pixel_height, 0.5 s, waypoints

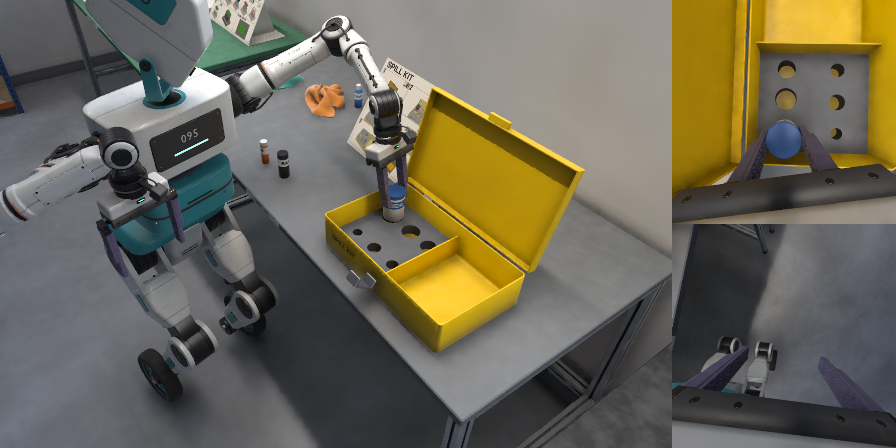R -393 796 837, 0 100 0, -68 0 -73, 128. L 148 894 1145, 14 98 -15, -72 0 -69, 55. Base. Camera 994, -1 65 76, 100 1 0

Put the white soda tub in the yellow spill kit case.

R151251198 L393204075500500500492 B500500500
